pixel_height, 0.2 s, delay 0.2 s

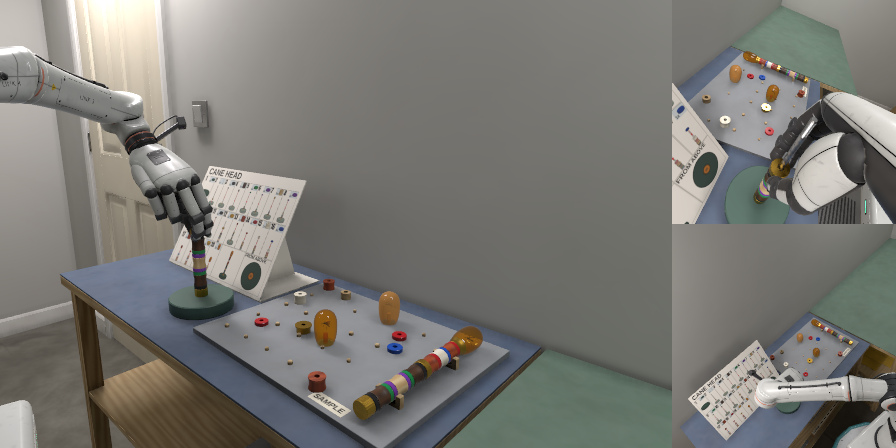R -298 249 973, 21 96 16, 64 -1 -76, 20, tips 21 44 176, 34 86 178, 9 87 178, -15 61 80, -31 60 72. Base. Camera 429, 0 24 97, 100 0 0

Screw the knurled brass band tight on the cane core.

R195227182500521501485t502513497i498491497m499493497r500500500l501500500
